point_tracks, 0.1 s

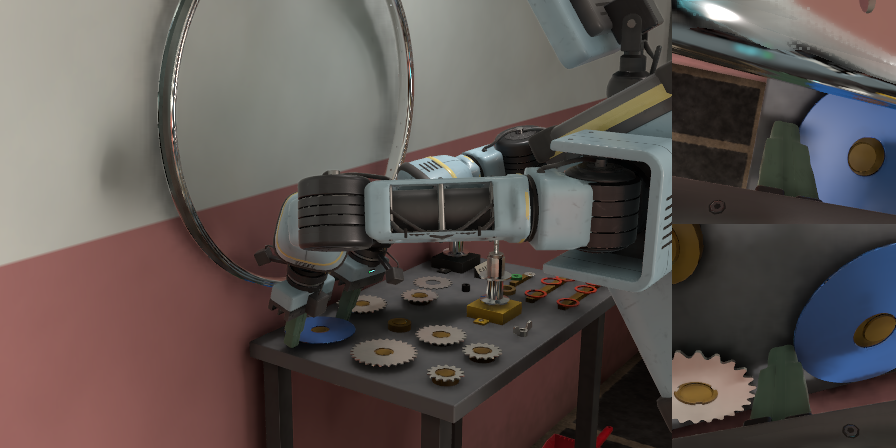R 14 167 1678, -30 88 37, -60 13 -79, 0. L -76 199 1567, -20 85 48, 63 -26 73, 0. Base. Camera 620, -1 -97 -26
0: (362.8, 257.1, 1.634)
1: (345.8, 311.8, 1.686)
2: (339.5, 314.0, 1.670)
10: (303.8, 280.7, 1.510)
11: (294.8, 335.5, 1.575)
12: (287.2, 339.6, 1.560)
base: (0.000, 0.000, 0.000)

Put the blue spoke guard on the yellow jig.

0: (361.3, 257.8, 1.630)
1: (344.4, 312.6, 1.682)
2: (338.1, 314.9, 1.666)
10: (305.5, 279.9, 1.514)
11: (296.5, 334.6, 1.579)
12: (288.8, 338.6, 1.564)
